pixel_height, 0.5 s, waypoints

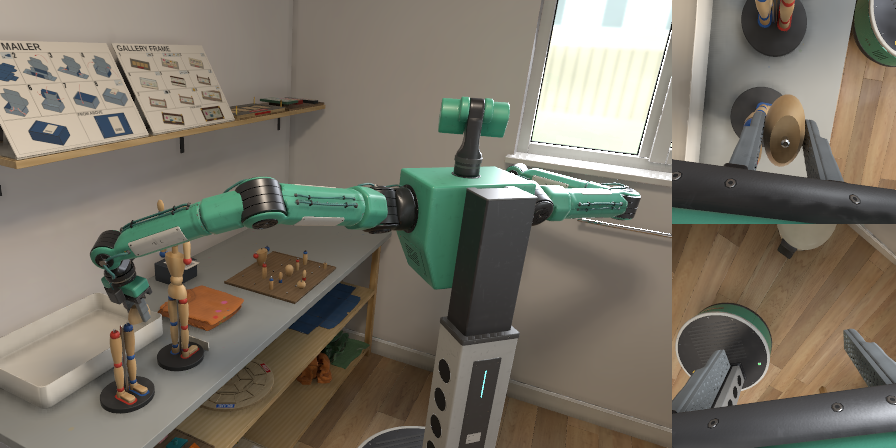R 713 647 1876, 0 100 0, 95 0 30, 110. L -462 683 1132, 15 95 27, 89 -1 -46, 35. Base. Camera 927, 2 34 94, 100 -6 0

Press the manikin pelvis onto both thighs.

R506224280 L119317239494504503490 B500500500
